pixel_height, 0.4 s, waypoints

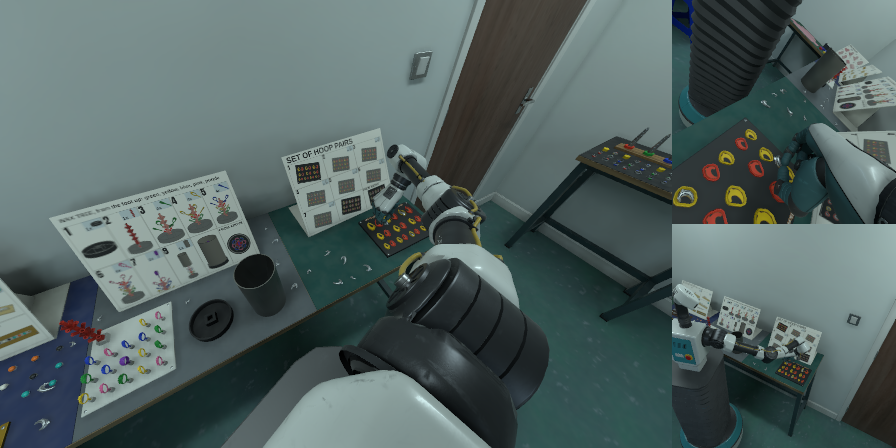R 179 603 567, -1 100 0, -77 -1 -64, 0, tips 18 38 106, 19 53 108, 6 44 68, -10 42 60, -21 40 54. Base. Head -48 47. Camera 663, 0 74 68, 100 0 0

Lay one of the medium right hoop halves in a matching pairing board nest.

R385226032500493499500t500504498i500497498m500500499r500500500l500500500
